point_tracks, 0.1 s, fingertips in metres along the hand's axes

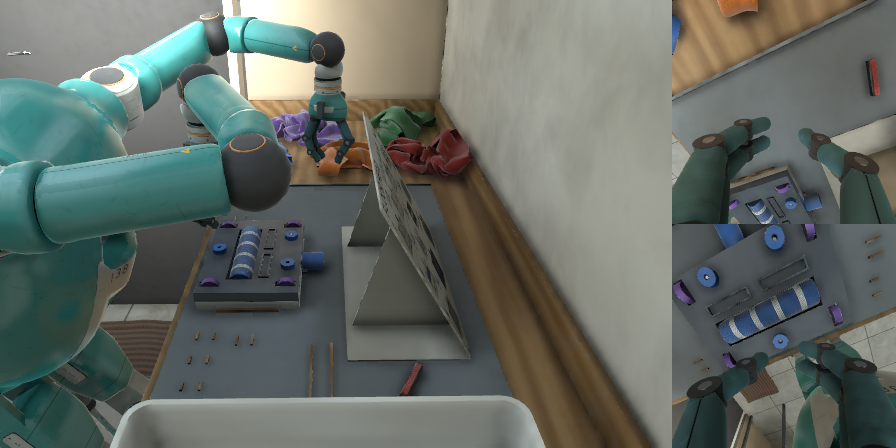R -220 -18 1004, 0 88 48, -36 45 -82, 32, tips 0 -26 145, 12 24 146, -12 24 146. L -17 -156 1250, 0 88 48, 90 20 -38, 30, tips 0 24 145, 12 -23 146, -12 -22 146. Base. Camera 606, 0 -87 -49
0: (207.3, 151.4, 0.947)
1: (222.3, 207.1, 1.025)
2: (206.9, 219.3, 0.982)
3 thumb: (0.000, -0.026, 0.145)
4 index: (0.012, 0.024, 0.146)
5 middle: (-0.012, 0.024, 0.146)
10: (327.1, 102.8, 1.192)
11: (337.4, 156.2, 1.240)
12: (317.9, 152.8, 1.259)
13 thumb: (0.000, 0.024, 0.145)
14 index: (0.012, -0.023, 0.146)
15 middle: (-0.012, -0.022, 0.146)
base: (0.000, 0.000, 0.000)

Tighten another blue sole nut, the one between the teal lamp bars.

0: (208.9, 163.9, 0.967)
1: (221.5, 216.8, 1.048)
2: (210.7, 230.1, 1.003)
10: (327.0, 103.0, 1.191)
11: (337.4, 156.4, 1.239)
12: (317.9, 153.0, 1.258)
13 thumb: (0.000, 0.023, 0.145)
